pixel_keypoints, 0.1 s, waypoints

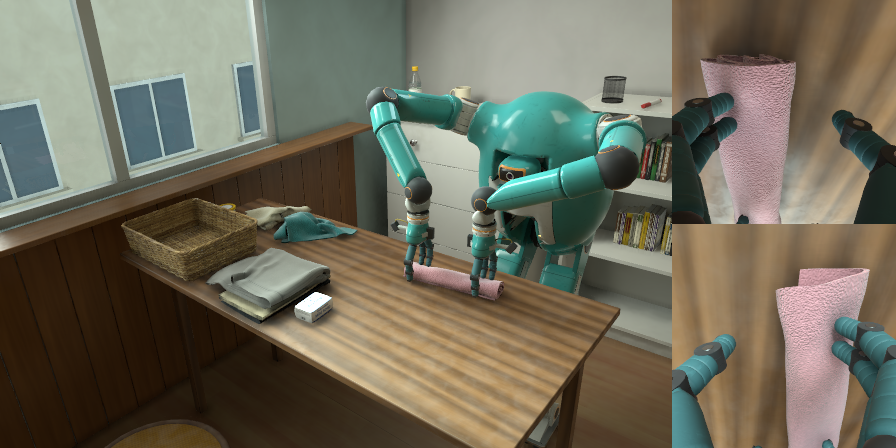R 232 126 1544, 5 92 40, 53 -36 77, 84, tips 0 -51 145, 12 50 146, -12 50 147. L 389 156 1452, 6 91 40, -53 37 -76, 84, tips 0 51 146, 12 -50 147, -12 -50 147. Base. Camera 1557, -6 -91 -40

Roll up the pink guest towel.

R580500497573568500588547496t500500500i500500500m500498500 L646518497637593495651565499t500500500i500499500m500499500 B500500500
